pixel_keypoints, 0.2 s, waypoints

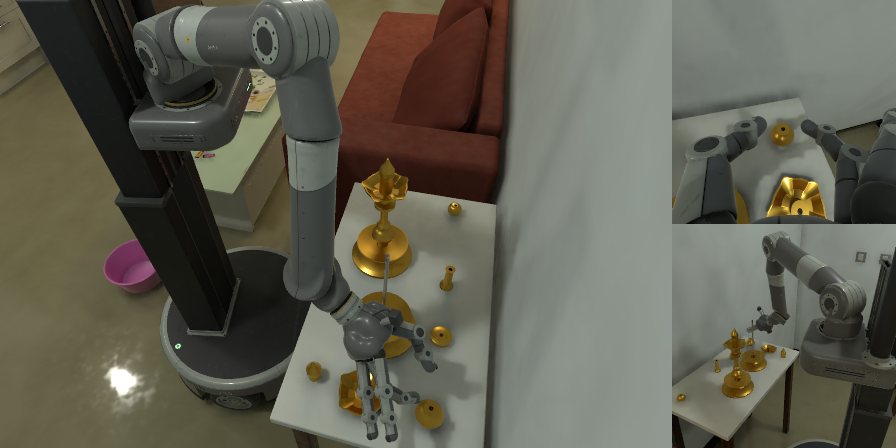R 153 287 829, 70 70 10, -54 62 -56, 46, tips 0 -36 176, 30 125 157, 0 34 178, -30 124 157. Base. Camera 1672, -4 -67 -74

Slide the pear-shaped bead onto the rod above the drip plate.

R539681526589725523576764527t500500500i500501500m500499500r500500500 B500500500
